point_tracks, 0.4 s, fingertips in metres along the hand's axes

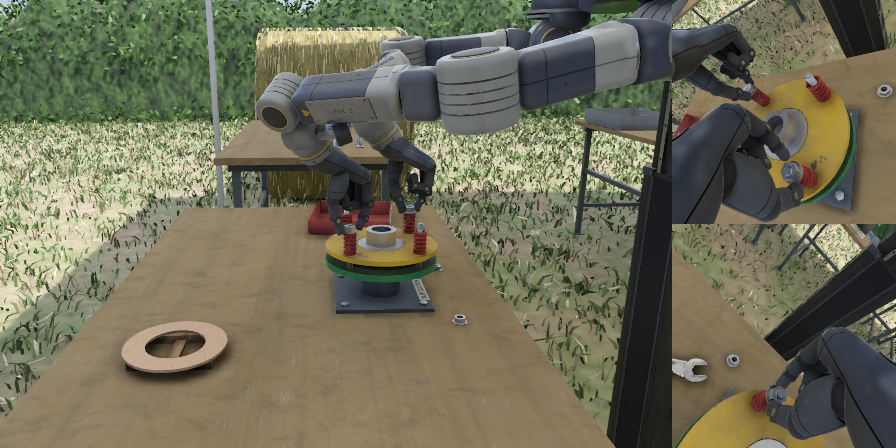R 138 -35 1087, 0 96 28, 97 -7 23, 5, tips 15 33 124, 15 61 125, 7 44 69, -10 41 61, -22 40 56. L 24 1 971, 1 96 28, -78 18 -60, 14, tips 15 -26 124, 15 -67 125, 6 -44 74, -10 -40 66, -22 -39 60. Base. Camera 424, -1 -96 -28
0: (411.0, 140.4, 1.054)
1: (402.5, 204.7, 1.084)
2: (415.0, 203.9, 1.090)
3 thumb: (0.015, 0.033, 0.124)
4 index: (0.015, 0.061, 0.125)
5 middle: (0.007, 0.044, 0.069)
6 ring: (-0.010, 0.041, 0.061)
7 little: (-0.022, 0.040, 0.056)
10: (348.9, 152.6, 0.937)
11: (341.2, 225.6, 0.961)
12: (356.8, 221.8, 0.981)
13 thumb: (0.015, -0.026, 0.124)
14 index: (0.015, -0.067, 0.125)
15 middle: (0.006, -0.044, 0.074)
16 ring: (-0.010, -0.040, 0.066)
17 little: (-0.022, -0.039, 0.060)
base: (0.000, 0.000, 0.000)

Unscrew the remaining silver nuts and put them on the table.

0: (410.4, 141.1, 1.056)
1: (401.2, 205.3, 1.086)
2: (415.4, 204.5, 1.092)
3 thumb: (0.015, 0.030, 0.125)
4 index: (0.015, 0.064, 0.125)
5 middle: (0.007, 0.044, 0.068)
7 little: (-0.021, 0.040, 0.056)
10: (348.7, 152.5, 0.938)
11: (341.7, 225.0, 0.964)
12: (355.4, 222.4, 0.979)
13 thumb: (0.015, -0.028, 0.124)
14 index: (0.015, -0.061, 0.125)
15 middle: (0.006, -0.043, 0.074)
17 little: (-0.021, -0.039, 0.059)
